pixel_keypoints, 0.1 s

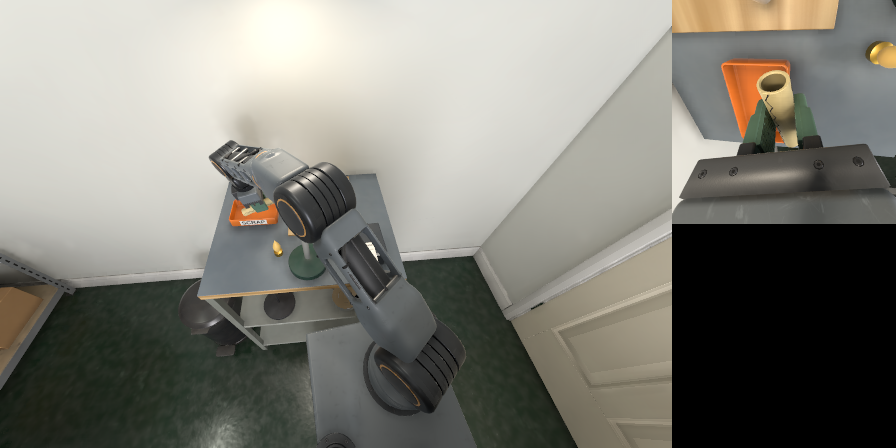R -235 -63 741, 13 50 86, 25 82 -51, 24. Base. Camera 652, 0 -62 -78

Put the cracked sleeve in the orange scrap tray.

R409427542421460529421473534 B500500500
